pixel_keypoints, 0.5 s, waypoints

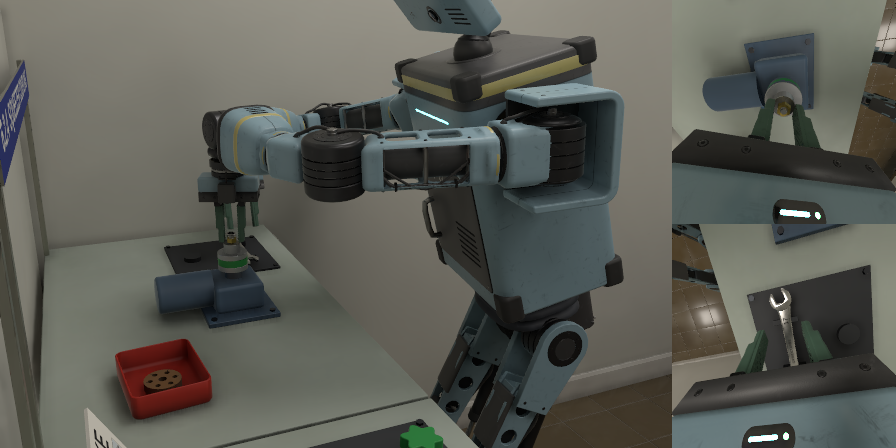R -216 -3 1539, 11 99 2, -92 11 -37, 48. L -203 22 1290, 0 95 31, 100 -1 3, 26. Base. Camera 570, 0 -95 -31

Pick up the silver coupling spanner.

R401420500 L393426500402510514389520485 B499500500
